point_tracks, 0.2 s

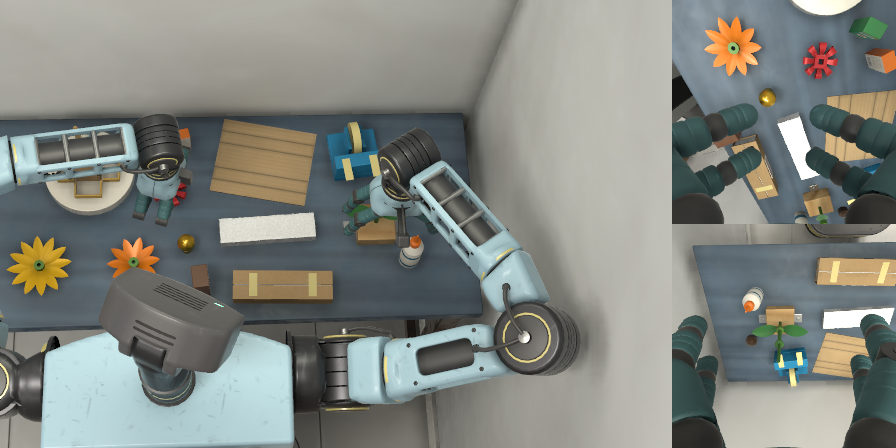R 85 -10 1733, -7 36 93, -100 2 -8, 112, tips 19 -66 131, 19 66 131, -19 66 131, -19 -66 131. L -284 -52 1827, -12 30 95, 24 -92 32, 32, tips 19 24 109, 19 -24 109, -19 -24 109, -19 24 109. Base. Camera 2667, 7 -36 -93
0: (399.3, 186.5, 1.621)
1: (431.5, 216.0, 1.738)
2: (347.5, 217.4, 1.727)
3: (0.019, -0.066, 0.131)
4: (0.019, 0.066, 0.131)
5: (-0.019, 0.066, 0.131)
6: (-0.019, -0.066, 0.131)
10: (159.7, 165.8, 1.713)
11: (166.6, 177.0, 1.835)
12: (157.3, 205.6, 1.819)
13: (0.019, 0.024, 0.109)
14: (0.019, -0.024, 0.109)
15: (-0.019, -0.024, 0.109)
16: (-0.019, 0.024, 0.109)
base: (0.000, 0.000, 0.000)

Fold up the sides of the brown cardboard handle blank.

10: (156.7, 188.2, 1.735)
11: (156.6, 198.2, 1.855)
12: (159.6, 224.2, 1.843)
13: (0.019, 0.022, 0.108)
14: (0.019, -0.022, 0.108)
15: (-0.019, -0.022, 0.108)
16: (-0.019, 0.022, 0.108)
